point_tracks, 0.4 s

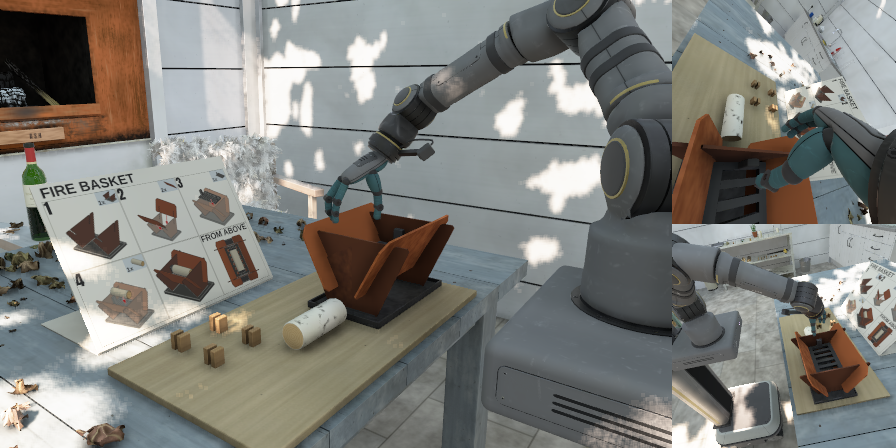R 36 -16 958, -3 95 31, -96 6 -29, 67, tips 13 -1 104, 17 79 105, 3 79 105. Base. Camera 443, 0 -96 -27
0: (358.0, 147.7, 0.921)
1: (377.8, 212.7, 0.971)
2: (331.8, 215.6, 0.946)
3: (0.013, -0.001, 0.104)
4: (0.017, 0.079, 0.105)
5: (0.003, 0.079, 0.105)
base: (0.000, 0.000, 0.000)

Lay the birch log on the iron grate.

0: (333.7, 160.0, 0.870)
1: (358.4, 230.8, 0.904)
2: (307.1, 229.2, 0.908)
